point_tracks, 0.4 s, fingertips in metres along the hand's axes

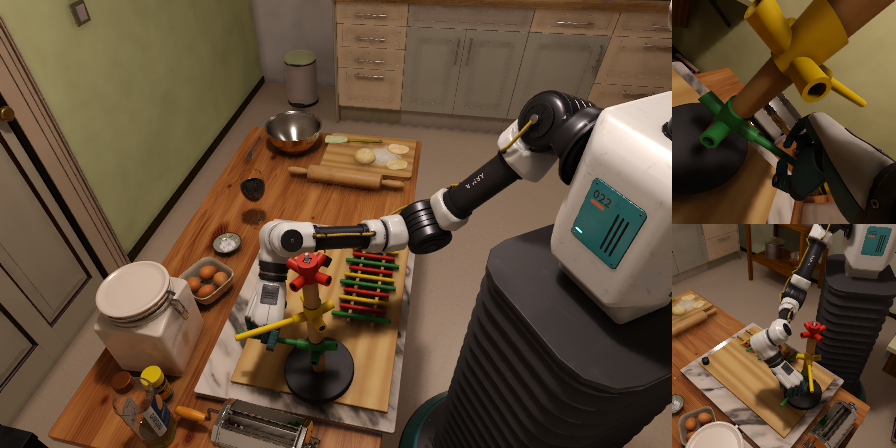R -137 249 939, -13 81 57, -5 57 -82, 9, tips 17 30 106, 18 63 108, 7 44 64, -10 42 57, -22 41 51. Base. Camera 1712, -3 -73 -69
0: (274.2, 299.4, 0.871)
1: (272.4, 333.9, 0.951)
2: (270.0, 344.5, 0.928)
3 thumb: (0.017, 0.030, 0.106)
4 index: (0.018, 0.063, 0.108)
5 middle: (0.007, 0.044, 0.064)
6 ring: (-0.010, 0.042, 0.057)
7 little: (-0.022, 0.041, 0.051)
base: (0.000, 0.000, 0.000)

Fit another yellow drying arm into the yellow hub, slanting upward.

0: (286.4, 278.1, 0.894)
1: (283.4, 314.8, 0.972)
2: (280.8, 325.0, 0.947)
3 thumb: (0.017, 0.028, 0.106)
4 index: (0.017, 0.065, 0.107)
5 middle: (0.007, 0.043, 0.073)
6 ring: (-0.010, 0.041, 0.062)
7 little: (-0.022, 0.039, 0.058)
